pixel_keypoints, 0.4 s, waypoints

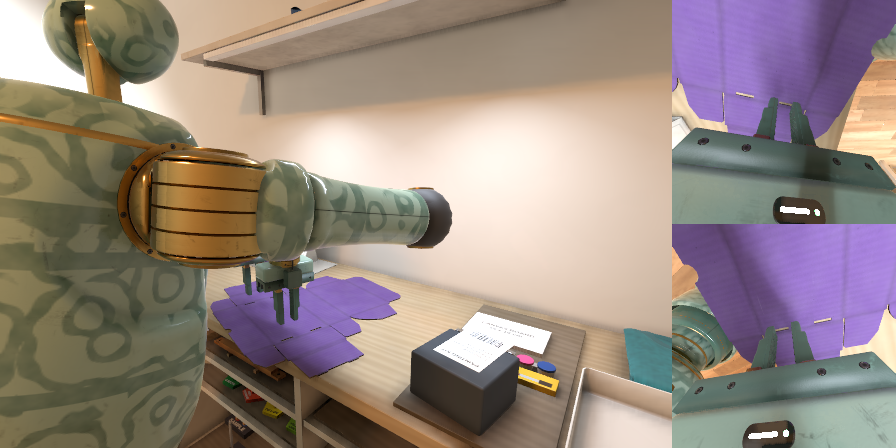R -104 195 745, 1 98 21, 83 -13 54, 21. L -209 164 896, 1 98 21, -82 13 -56, 19. Base. Camera 394, -1 -98 -21

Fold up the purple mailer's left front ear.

R449578509447658517455654501 L416546508415614514422611502
